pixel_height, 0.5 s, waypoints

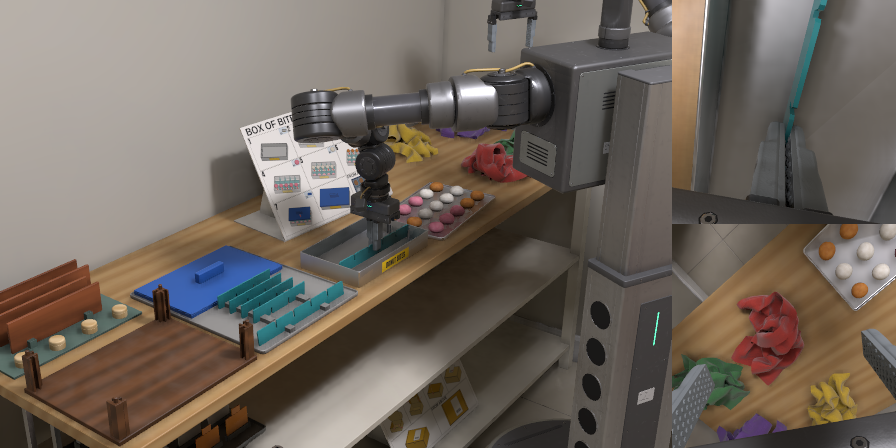R 460 580 2474, 0 100 0, -89 0 -45, 110. L 86 949 2022, 0 100 0, -79 0 61, 2. Camera 991, 0 41 91, 100 1 0

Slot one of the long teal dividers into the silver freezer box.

R510044411500501500500 L374247032499500501498
